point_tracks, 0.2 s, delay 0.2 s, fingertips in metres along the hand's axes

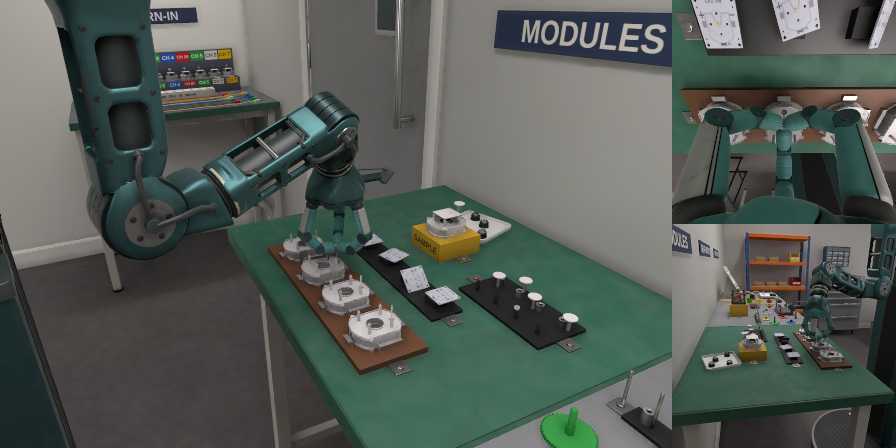R 1 46 815, 2 91 42, -9 42 -90, 4, tips 0 -11 136, 9 5 136, -9 5 136. Base. Camera 429, -2 -91 -42
0: (334.3, 182.7, 0.765)
1: (336.4, 247.7, 0.826)
2: (335.1, 254.5, 0.804)
3 thumb: (0.000, -0.011, 0.136)
4 index: (0.009, 0.005, 0.136)
5 middle: (-0.009, 0.005, 0.136)
base: (0.000, 0.000, 0.000)

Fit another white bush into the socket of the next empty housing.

0: (334.5, 185.2, 0.766)
1: (336.5, 250.4, 0.826)
2: (335.4, 256.1, 0.808)
3 thumb: (0.000, -0.010, 0.135)
4 index: (0.008, 0.003, 0.135)
5 middle: (-0.008, 0.004, 0.135)
